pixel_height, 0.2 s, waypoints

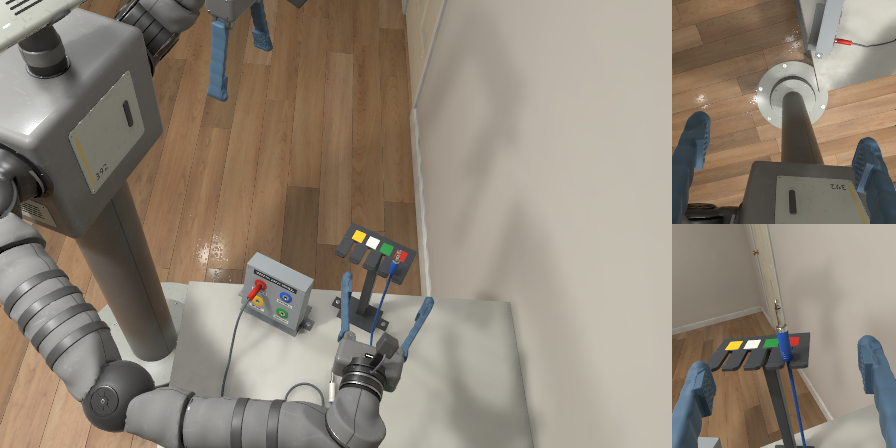R 165 847 448, 28 15 95, 96 0 -28, 124. L -94 631 732, 0 100 0, -44 0 -90, 124. Camera 1181, 8 82 57, 100 -9 0

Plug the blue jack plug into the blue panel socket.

R390277329500500500460 L240065551
